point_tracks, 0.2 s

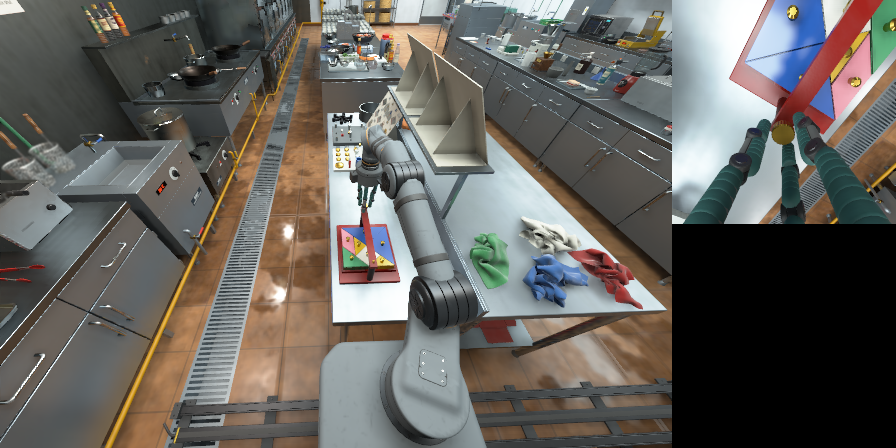R 121 -78 951, 0 66 75, -23 73 -65, 34. Base. Camera 1635, 0 -66 -75
0: (366.7, 181.9, 0.861)
1: (364.5, 200.3, 0.968)
2: (362.6, 208.9, 0.933)
base: (0.000, 0.000, 0.000)

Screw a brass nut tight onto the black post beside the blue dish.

0: (366.5, 181.9, 0.861)
1: (361.5, 200.3, 0.968)
2: (365.8, 208.9, 0.933)
